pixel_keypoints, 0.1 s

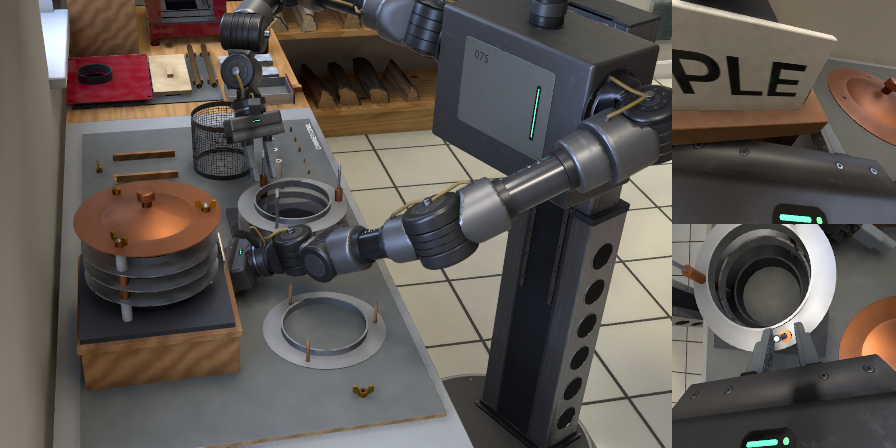R -146 -101 1859, 21 97 9, -88 22 -41, 28. L -267 94 1703, -95 22 21, 6 -55 83, 65. Base. Camera 1019, 3 -85 -53

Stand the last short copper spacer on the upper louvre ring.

R415337500 L418553500362556499354593502 B500500500
